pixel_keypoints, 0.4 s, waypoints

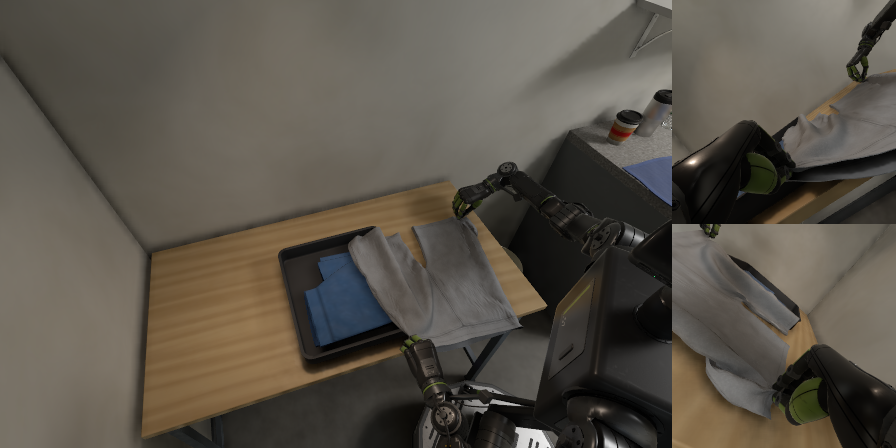R 467 -33 1341, -29 70 65, -91 -1 -41, 0, tips 17 39 123, 22 52 126, 4 46 125, -13 48 122, -28 49 109. L 219 330 958, -9 6 99, 20 98 -4, 0, tips 12 -43 123, 21 -49 125, 4 -52 127, -12 -47 122, -27 -49 109. Base. Camera 1029, -4 -66 -75

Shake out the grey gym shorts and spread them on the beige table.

R639449500628485507615485493t497475502i499527499m499529499r500523500l500527500 L596702500581686500579675500t510459473i496525485m501517490r500499500l500500500 B500500500
